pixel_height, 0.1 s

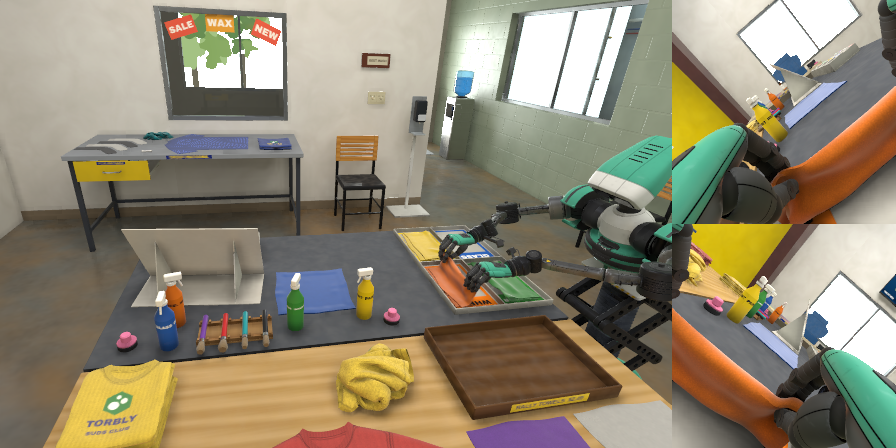R 461 744 1342, -52 83 -18, -77 -55 -31, 0, tips 13 45 122, 21 57 126, 3 57 125, -13 50 122, -27 52 110. L 500 742 1158, -53 84 -4, 84 54 2, 0, tips 20 -46 122, 21 -62 127, 5 -54 125, -13 -49 121, -28 -51 109. Base. Camera 806, 2 41 91, 100 -4 0

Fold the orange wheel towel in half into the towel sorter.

R446260057t508535478i499475488m502487494r500500500l500500500 L471287058500500500500t501468479i499530486m500511494r500500500l500500500 B500500500
